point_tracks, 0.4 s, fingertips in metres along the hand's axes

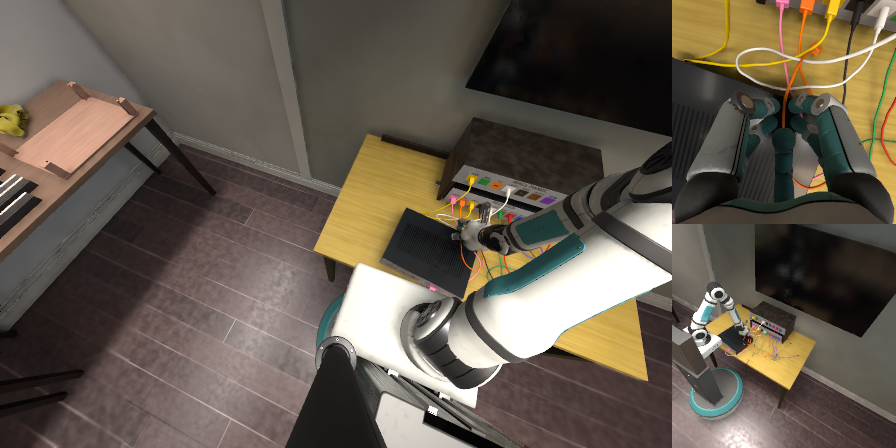R 472 37 833, 7 -1 100, 46 89 -2, 24, tips 0 -22 147, 21 -7 147, 10 13 147, 12 -17 93, -16 -5 146. Base. Camera 1637, 0 -42 -91
0: (480.4, 235.2, 0.713)
1: (459.2, 227.8, 0.833)
2: (464.7, 238.3, 0.833)
3 thumb: (0.000, -0.022, 0.147)
4 index: (0.021, -0.007, 0.147)
5 middle: (0.010, 0.013, 0.147)
6 ring: (0.012, -0.017, 0.093)
7 little: (-0.016, -0.005, 0.146)
base: (0.000, 0.000, 0.000)

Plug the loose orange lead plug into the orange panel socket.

0: (477.6, 236.5, 0.727)
1: (457.1, 228.9, 0.847)
2: (462.5, 239.3, 0.846)
4 index: (0.021, -0.006, 0.147)
6 ring: (0.012, -0.017, 0.094)
